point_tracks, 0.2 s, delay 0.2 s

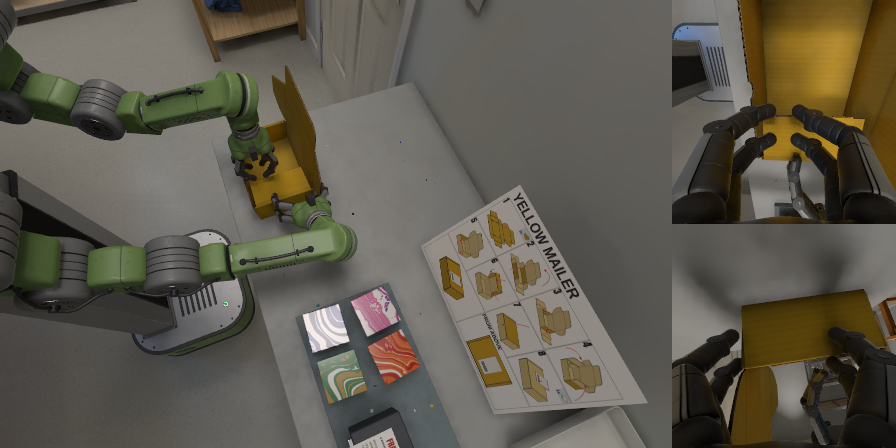R -100 -70 909, -39 -43 82, -91 29 -28, 94, tips 18 -55 147, 18 55 147, -18 57 146, -18 -55 146. L -201 -140 888, -4 42 91, 94 -30 18, 16, tips 18 16 146, 18 -16 146, -18 -16 146, -18 16 147. Base. Camera 885, 3 -37 -93
0: (312.2, 214.9, 0.811)
1: (317.2, 190.5, 0.925)
2: (275.9, 202.1, 0.893)
3: (0.018, -0.055, 0.147)
4: (0.018, 0.055, 0.147)
5: (-0.018, 0.057, 0.146)
6: (-0.018, -0.055, 0.146)
10: (247.7, 138.4, 0.780)
11: (263.5, 166.6, 0.891)
12: (249.7, 170.4, 0.885)
13: (0.018, 0.016, 0.146)
14: (0.018, -0.016, 0.146)
15: (-0.018, -0.016, 0.146)
16: (-0.018, 0.016, 0.147)
base: (0.000, 0.000, 0.000)

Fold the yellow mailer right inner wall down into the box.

0: (311.0, 215.2, 0.814)
1: (317.1, 191.0, 0.929)
2: (275.8, 203.2, 0.899)
4: (0.018, 0.056, 0.147)
5: (-0.018, 0.044, 0.148)
6: (-0.018, -0.050, 0.147)
10: (259.6, 147.2, 0.787)
11: (276.3, 177.0, 0.894)
12: (262.9, 181.2, 0.889)
13: (0.019, 0.015, 0.146)
14: (0.018, -0.015, 0.146)
15: (-0.018, -0.015, 0.146)
16: (-0.018, 0.016, 0.146)
